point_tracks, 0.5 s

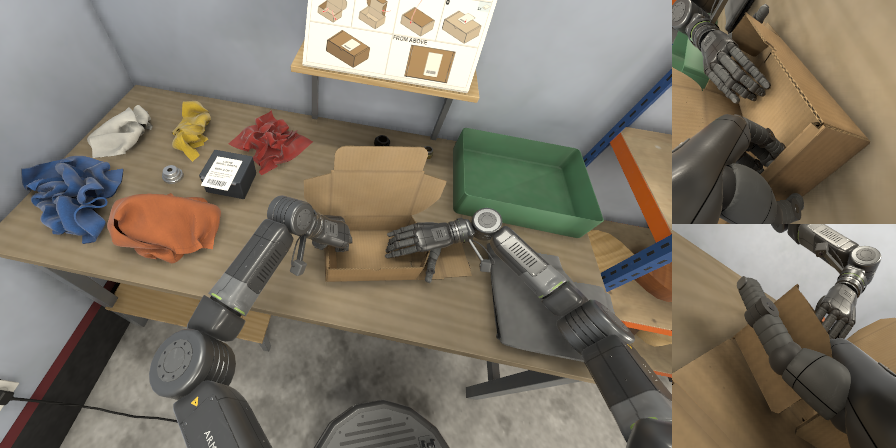R 187 82 856, -57 37 73, -80 -6 -60, 15, tips 106 72 44, 22 106 124, 5 97 125, -13 87 121, -32 102 104. L -18 60 805, -16 30 94, -99 -4 -16, 27, tips 15 -27 123, 21 -70 125, 4 -69 125, -13 -66 121, -27 -68 109. Base. Camera 734, 6 -55 -83
0: (437.5, 237.7, 0.769)
1: (406.4, 252.3, 0.866)
2: (398.1, 252.2, 0.846)
3: (0.106, 0.072, 0.044)
4: (0.022, 0.106, 0.124)
5: (0.005, 0.097, 0.125)
6: (-0.013, 0.087, 0.121)
7: (-0.032, 0.102, 0.104)
10: (335.6, 233.4, 0.692)
11: (319.2, 245.5, 0.801)
12: (337.1, 246.0, 0.808)
13: (0.015, -0.027, 0.123)
14: (0.021, -0.070, 0.125)
15: (0.004, -0.069, 0.125)
16: (-0.013, -0.066, 0.121)
17: (-0.027, -0.068, 0.109)
base: (0.000, 0.000, 0.000)

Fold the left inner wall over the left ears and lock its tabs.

0: (436.2, 239.8, 0.778)
1: (405.4, 254.7, 0.874)
2: (397.8, 254.6, 0.855)
3: (0.106, 0.073, 0.044)
4: (0.022, 0.108, 0.123)
5: (0.006, 0.093, 0.126)
7: (-0.032, 0.103, 0.103)
10: (328.7, 235.3, 0.699)
11: (319.3, 247.5, 0.811)
12: (332.1, 247.3, 0.814)
13: (0.015, -0.035, 0.122)
14: (0.021, -0.063, 0.125)
15: (0.004, -0.063, 0.125)
16: (-0.013, -0.062, 0.121)
17: (-0.027, -0.064, 0.109)
